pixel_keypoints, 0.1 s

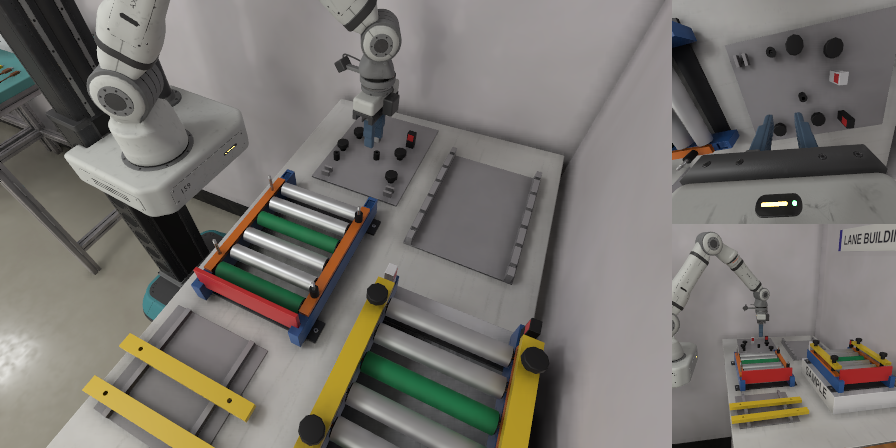R 85 -195 850, 2 63 77, 55 -65 52, 30. Base. Camera 1501, -3 -63 -78

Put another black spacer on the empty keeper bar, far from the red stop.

R544299548535376544545359542 B500500500
